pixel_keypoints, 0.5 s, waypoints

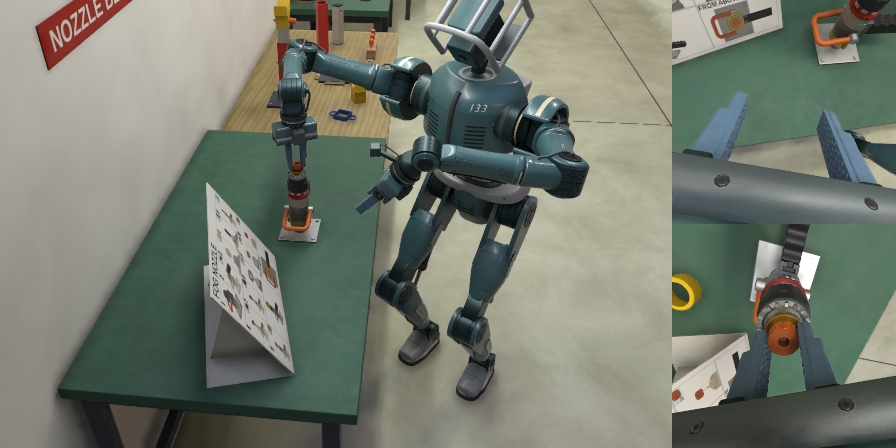R -106 -163 1715, 2 81 59, 94 -21 27, 25. L 75 -56 1513, -57 45 68, 43 -54 72, 62. Base. Camera 1114, -1 -80 -59

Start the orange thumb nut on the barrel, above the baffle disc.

R457349501450412500470405502 L563425500
